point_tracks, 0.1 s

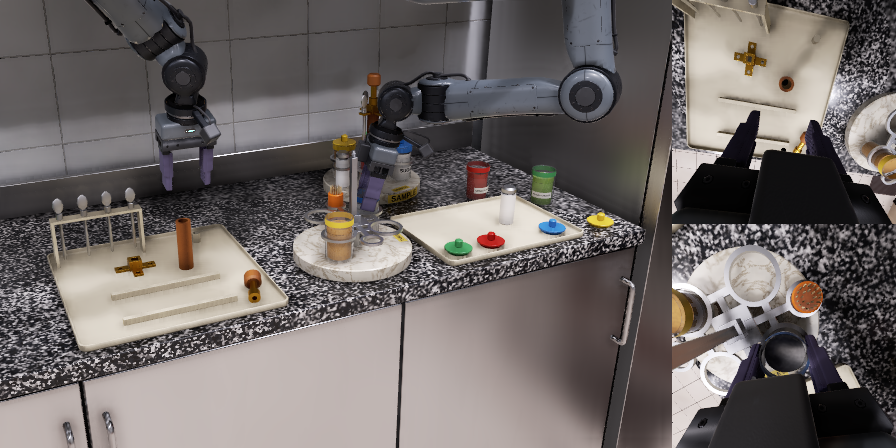R 61 -50 1597, -26 90 35, -12 -39 91, 52. L -266 -82 1408, -9 83 56, 90 -17 40, 59. Base. Camera 1522, 1 -92 -39
0: (381.9, 142.6, 1.555)
1: (367.9, 204.7, 1.564)
2: (362.3, 191.7, 1.630)
10: (184.8, 116.6, 1.342)
11: (206.8, 174.0, 1.424)
12: (163.8, 180.5, 1.393)
base: (0.000, 0.000, 0.000)

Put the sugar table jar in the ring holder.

0: (381.8, 143.1, 1.555)
1: (368.3, 206.2, 1.560)
2: (361.8, 191.3, 1.635)
10: (184.7, 116.5, 1.342)
11: (206.7, 174.0, 1.424)
12: (163.7, 180.4, 1.392)
